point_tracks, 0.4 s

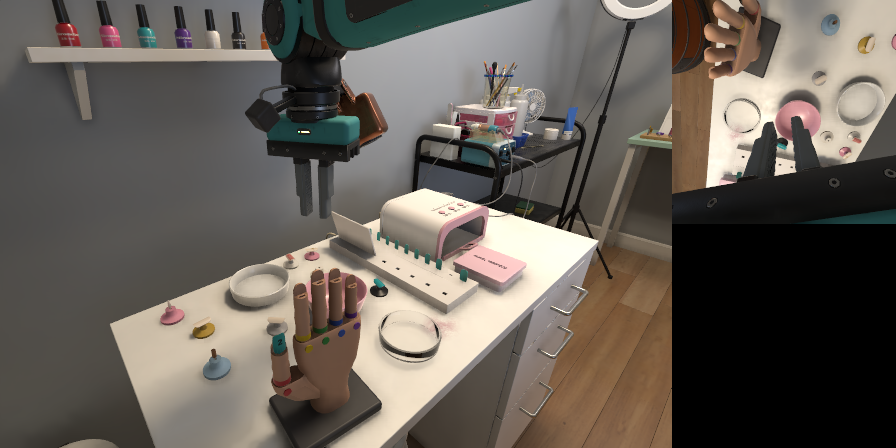R -28 -23 483, 1 91 42, -93 -14 34, 18. Camera 435, -1 -91 -42
0: (311.1, 116.5, 0.433)
1: (327.4, 207.8, 0.477)
2: (302.7, 204.5, 0.490)

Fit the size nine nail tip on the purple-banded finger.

0: (332.9, 130.2, 0.541)
1: (345.0, 202.4, 0.590)
2: (323.0, 201.8, 0.594)
